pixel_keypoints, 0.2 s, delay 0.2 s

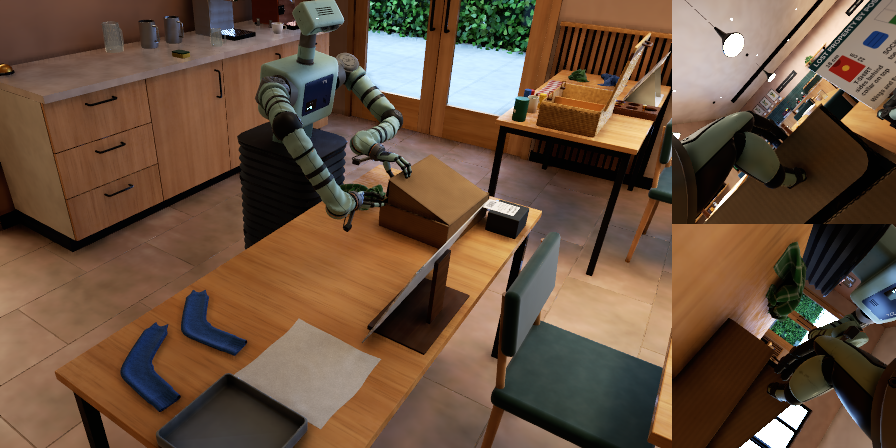R 152 -74 1829, 95 13 29, -19 -50 85, 14, tips 13 26 104, 18 53 105, 4 53 105. L 229 -162 1892, 47 88 6, -63 28 72, 39, tips 13 -13 105, 18 -65 105, 3 -65 105. Base. Camera 968, 2 -87 -50

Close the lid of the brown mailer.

R511458500545469502542464498t500500500i500500500m500500500 L548385501559434498568427504t501493499i500505499m500502500 B500500500
